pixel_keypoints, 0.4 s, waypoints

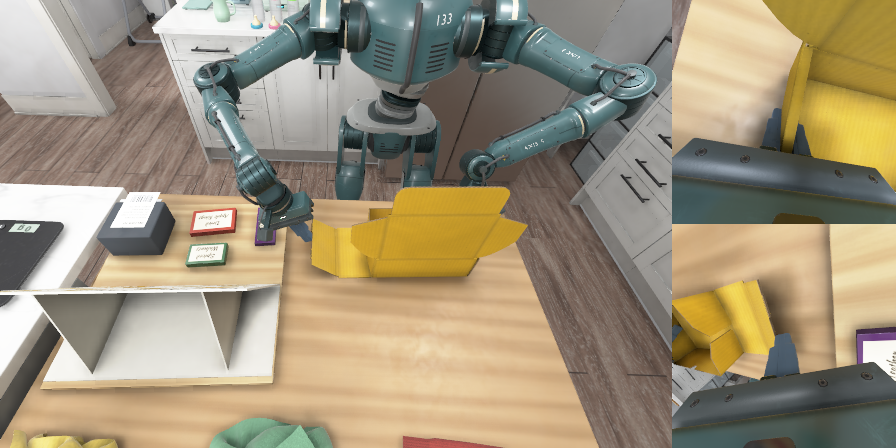R -70 28 760, 40 57 72, -92 26 30, 0. L 309 61 785, -1 91 40, -100 1 -3, 9. Base. Camera 660, 2 -64 -77

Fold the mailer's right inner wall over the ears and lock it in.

R445480510487515486478521496 L630471515617539511626539511 B500500500
